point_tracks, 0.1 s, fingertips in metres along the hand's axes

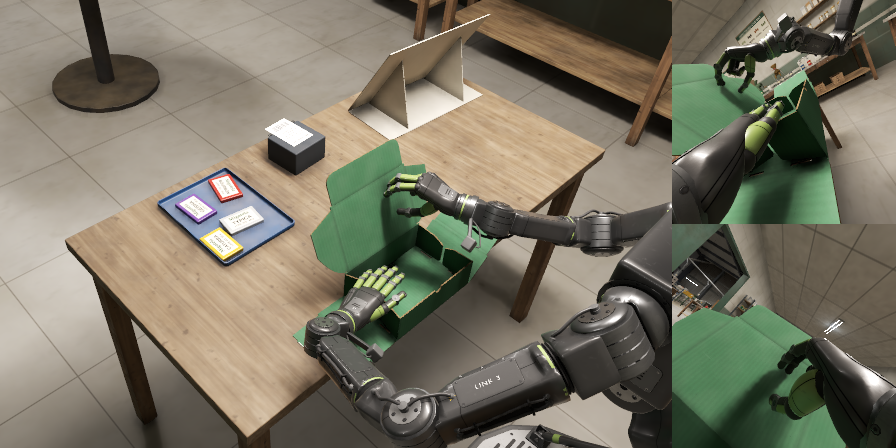R 135 -51 1436, -77 16 62, -49 -76 -41, 40, tips 15 19 124, 23 74 126, 6 74 125, -10 40 66, -22 39 60. L 99 203 1411, 34 37 86, -45 87 -20, 29, tips 54 -104 75, 27 -144 97, 4 -153 102, -17 -144 97, -40 -123 85. Base. Camera 1921, 5 -72 -69
0: (442.0, 190.1, 1.361)
1: (401.3, 210.6, 1.448)
2: (389.1, 189.8, 1.423)
3 thumb: (0.015, 0.019, 0.124)
4 index: (0.023, 0.074, 0.126)
5 middle: (0.006, 0.074, 0.125)
6 ring: (-0.010, 0.040, 0.066)
7 little: (-0.022, 0.039, 0.060)
10: (363.4, 301.2, 1.307)
11: (375.2, 325.8, 1.406)
12: (384.9, 305.5, 1.415)
13 thumb: (0.054, -0.104, 0.075)
14 index: (0.027, -0.144, 0.097)
15 middle: (0.004, -0.153, 0.102)
16 ring: (-0.017, -0.144, 0.097)
17 little: (-0.040, -0.123, 0.085)
base: (0.000, 0.000, 0.000)

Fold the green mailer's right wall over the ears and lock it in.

0: (441.9, 190.4, 1.361)
1: (401.5, 211.2, 1.448)
2: (389.0, 189.8, 1.423)
5 middle: (0.006, 0.077, 0.126)
6 ring: (-0.010, 0.040, 0.067)
7 little: (-0.021, 0.039, 0.060)
10: (364.9, 304.8, 1.313)
11: (376.6, 330.2, 1.411)
12: (386.6, 309.5, 1.421)
13 thumb: (0.056, -0.103, 0.076)
14 index: (0.027, -0.143, 0.097)
17 little: (-0.039, -0.119, 0.089)
